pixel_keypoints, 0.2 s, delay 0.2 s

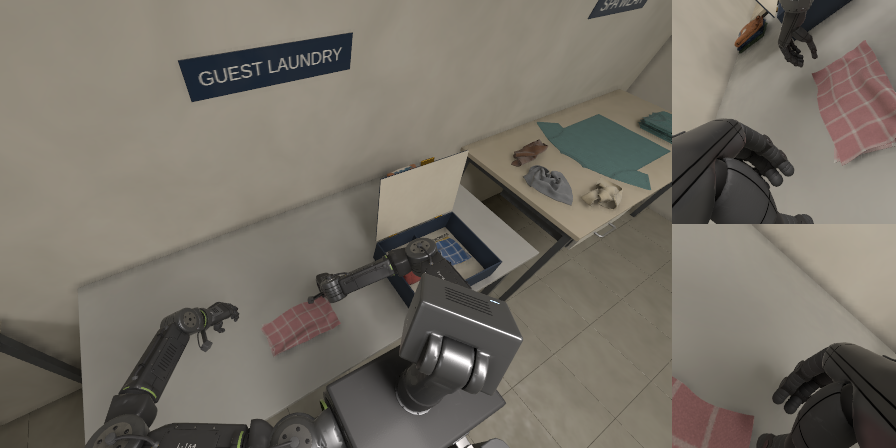R -53 252 1157, -4 65 76, -30 -73 61, 26, tips 12 20 105, 18 58 105, 3 59 105, -11 59 102, -23 61 92. L -341 317 969, -4 63 77, -60 60 -53, 34, tips 13 -16 105, 18 -63 105, 3 -63 105, -10 -63 102, -23 -64 91. Base. Camera 1116, 5 -64 -77

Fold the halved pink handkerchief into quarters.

R484579519484612514483593521t500500500i500500500m500500500r500500500l500500500 L383624500385659497400636502t500500500i500500501m500500500r500500500l500500500
